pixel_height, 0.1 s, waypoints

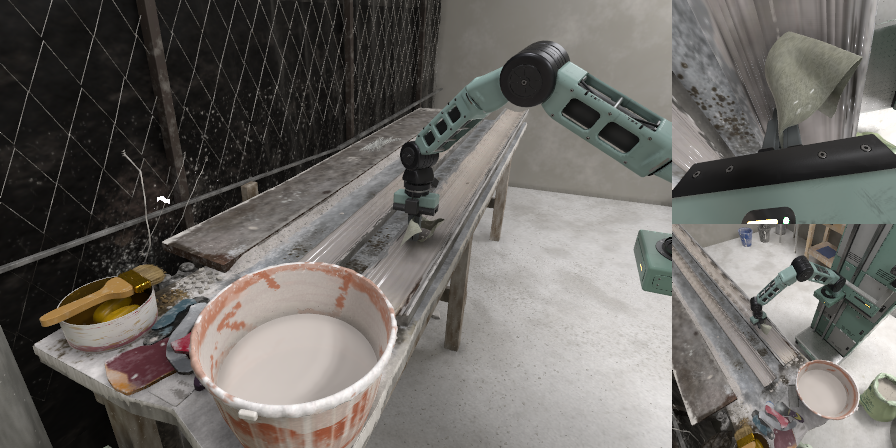R 197 528 1063, -3 100 -6, 89 0 -46, 2. Camera 562, -1 42 91, 100 3 0

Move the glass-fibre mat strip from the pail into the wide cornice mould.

R412235034501500499501
